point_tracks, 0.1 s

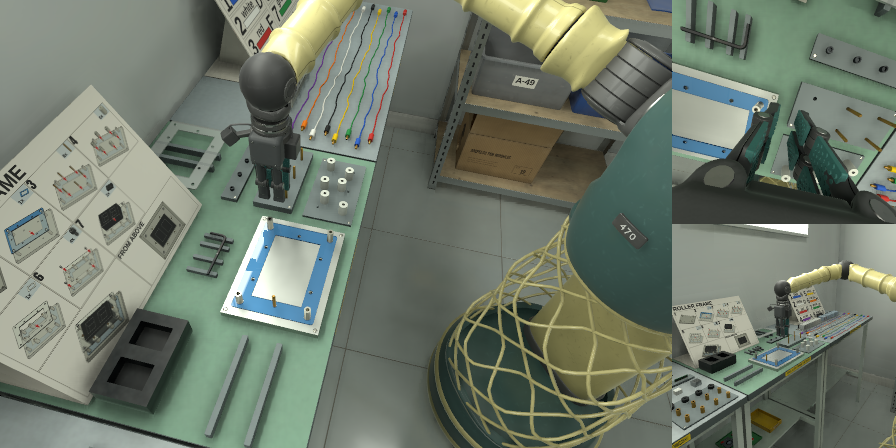R -121 -74 845, -7 63 77, 22 -75 63, 22. Base. Camera 1568, 6 -63 -77
0: (270.4, 137.3, 0.753)
1: (270.1, 193.0, 0.832)
2: (276.6, 178.2, 0.858)
base: (0.000, 0.000, 0.000)

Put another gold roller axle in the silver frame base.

0: (272.8, 124.8, 0.777)
1: (272.4, 179.8, 0.857)
2: (278.7, 165.7, 0.883)
